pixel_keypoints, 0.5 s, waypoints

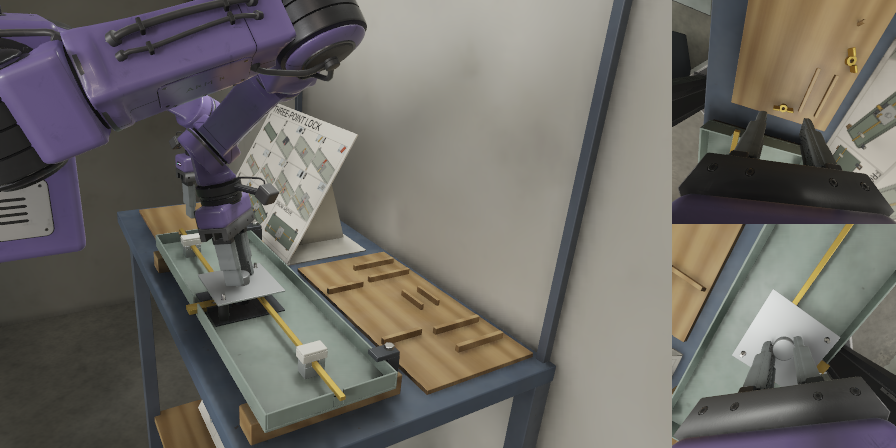R -157 79 865, 16 94 30, -27 33 -90, 28. L -288 -32 1164, -5 93 36, 78 -19 59, 47. Base. Camera 483, 5 -93 -36

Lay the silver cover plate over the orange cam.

R386469502411563508395586495 L365400501
